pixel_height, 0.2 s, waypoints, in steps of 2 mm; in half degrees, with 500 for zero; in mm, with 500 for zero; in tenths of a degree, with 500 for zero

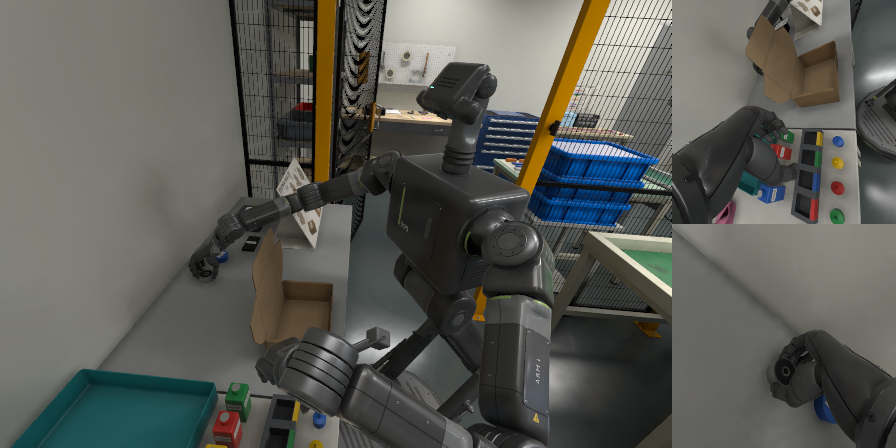R -417 701 826, 0 100 0, -100 0 2, 38, tips 15 22 124, 21 75 125, 3 76 125, -13 70 122, -28 72 109. L -41 501 306, 0 100 0, 51 0 -86, 50, tips 15 -14 124, 21 -79 125, 4 -79 125, -13 -80 122, -28 -82 109. Base. Camera 1523, 3 49 87, 100 -5 0

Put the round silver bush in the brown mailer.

R206274411500500500485t502525493i499481496m501490498r500498500l500498500 L295387511500500500500t500500500i500501500m500500500r500500500l500500500 B500500500
